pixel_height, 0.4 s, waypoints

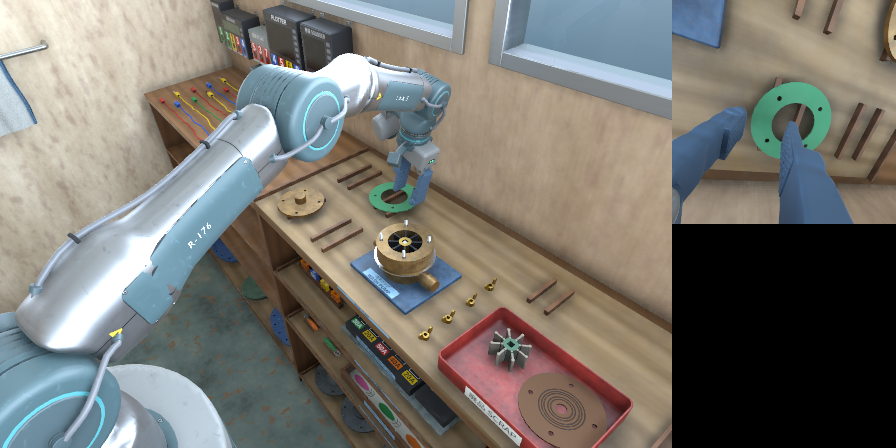R 101 608 860, -15 97 19, -56 -24 79, 43. Base. Camera 676, -5 64 77, 100 8 0

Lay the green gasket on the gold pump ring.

R402199028500500500500 B500500500
